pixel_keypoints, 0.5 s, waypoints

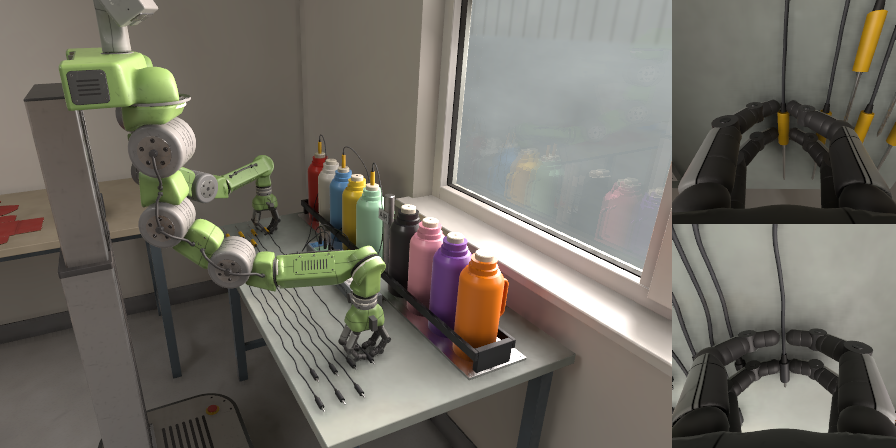R 71 328 1248, 1 92 39, 91 -17 37, 6, tips 18 -12 130, 18 10 130, -18 12 131, -18 -12 131. L -270 22 1928, 1 92 39, -91 17 -37, 6, tips 18 10 147, 18 -13 146, -18 -13 147, -18 14 147. Base. Camera 791, -1 -92 -39

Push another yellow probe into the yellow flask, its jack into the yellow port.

R527632500523695502531691500t500506500i500492500m500501501r500499501 L428465500428508501432507499t500491497i500511496m500511496r500489496 B499500500
